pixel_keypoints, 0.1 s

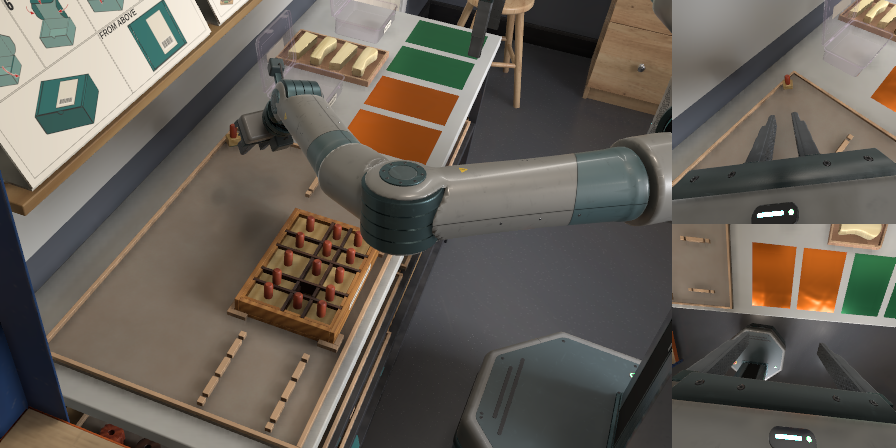R 301 -380 1506, -8 74 66, 41 -59 70, 128. L -160 -152 1429, -38 17 91, 87 -27 41, 29. Base. Camera 953, 8 -74 -66

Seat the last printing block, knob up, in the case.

R659140500636242500656198500 L427326535417348531396357530 B500500500
